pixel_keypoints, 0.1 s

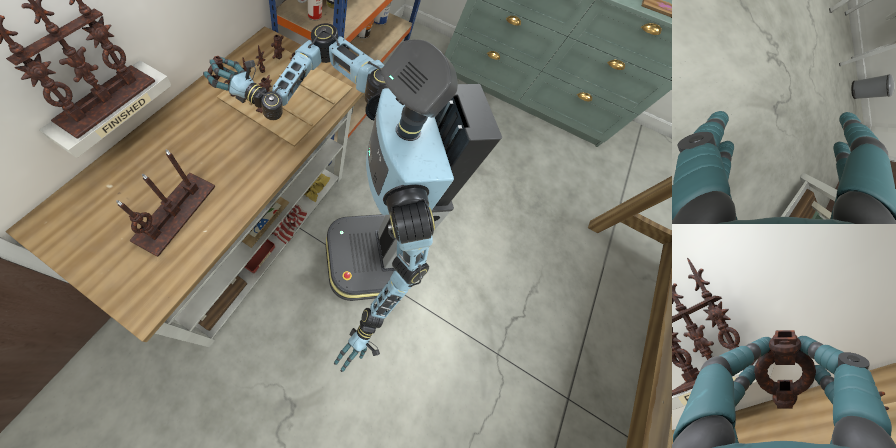R -384 -505 1022, -82 -58 2, 41 -57 71, 22, tips 18 -18 130, 19 20 131, -19 39 131, -19 -37 131. L 55 550 1297, -39 86 34, -60 4 -80, 112, tips 19 66 131, 19 -66 131, -19 -66 131, -19 66 131. Base. Camera 1827, 7 -43 -90

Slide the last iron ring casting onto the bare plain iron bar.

R399316448363285453369281443t500526487i500462478m500456485r500542486 L525667500503708500521690500r500500500 B500500500
